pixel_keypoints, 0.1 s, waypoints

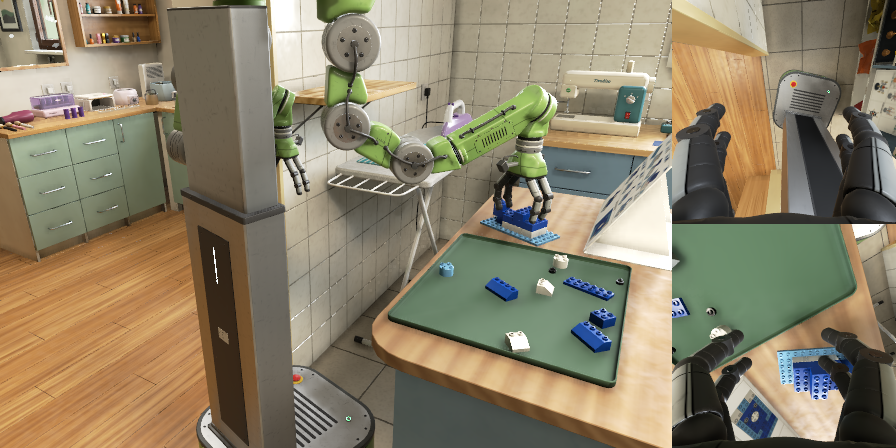R 453 -35 1241, 1 93 38, -50 -32 80, 87, tips 19 -53 147, 18 50 147, -18 50 147, -18 -48 147. L -158 -120 1547, 1 92 38, 80 22 -55, 126, tips 18 74 147, 18 -74 147, -18 -74 147, -18 74 147. Base. Camera 549, -1 -93 -38

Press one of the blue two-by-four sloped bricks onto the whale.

R685419465695500469662482463t500503500i500496500m500494500r500505500 L446383500466447500431434501 B500500500
